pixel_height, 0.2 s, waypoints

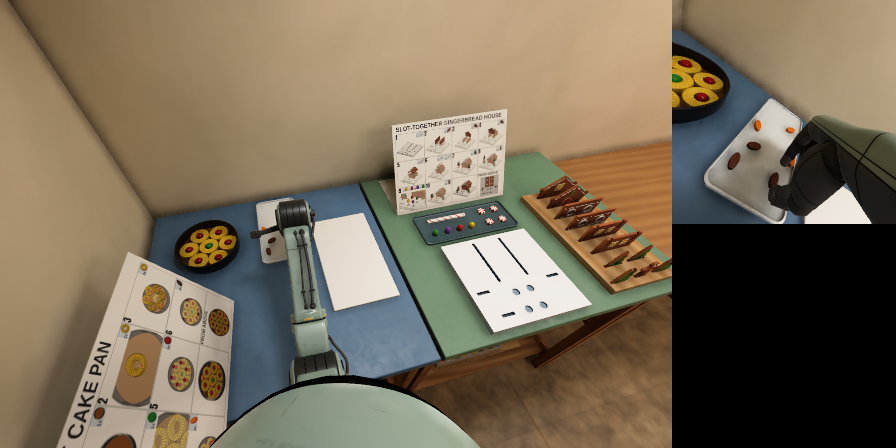R -139 725 591, 0 100 1, -20 -1 98, 19, tips 19 29 149, 20 83 150, 8 52 90, -13 48 79. Base. Camera 766, 0 74 67, 100 0 0

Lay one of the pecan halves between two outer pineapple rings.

R291240031500500500501t500500500i500500500m499500500r500500499 B500500500
